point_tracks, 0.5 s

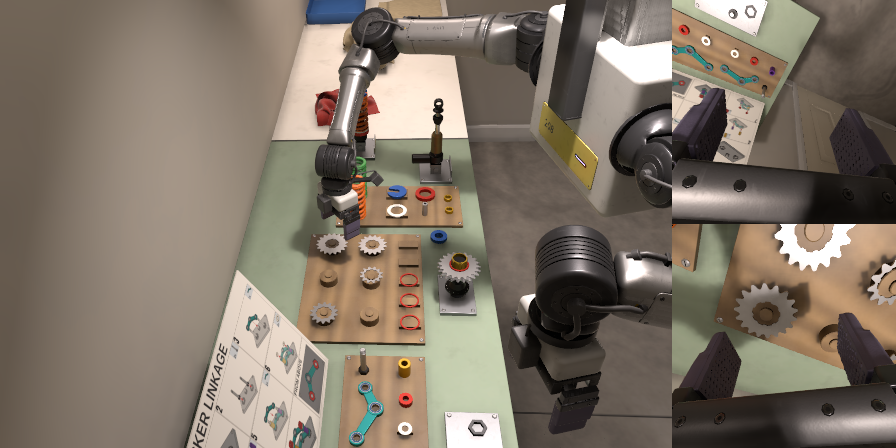R 9 -4 1468, 7 77 64, 56 50 -66, 88. L 241 181 707, 6 76 64, 19 62 -76, 94. Base. Camera 1040, -6 -76 -64
0: (335.5, 180.5, 1.391)
1: (326.4, 210.2, 1.504)
2: (351.8, 233.0, 1.433)
10: (563.5, 310.6, 0.629)
11: (569.0, 424.4, 0.663)
12: (524.1, 342.8, 0.750)
base: (0.000, 0.000, 0.000)

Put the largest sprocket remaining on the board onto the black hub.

0: (326.8, 195.5, 1.436)
1: (319.1, 222.9, 1.549)
2: (341.8, 246.5, 1.476)
10: (563.6, 310.7, 0.629)
11: (569.0, 424.6, 0.663)
12: (524.2, 342.9, 0.749)
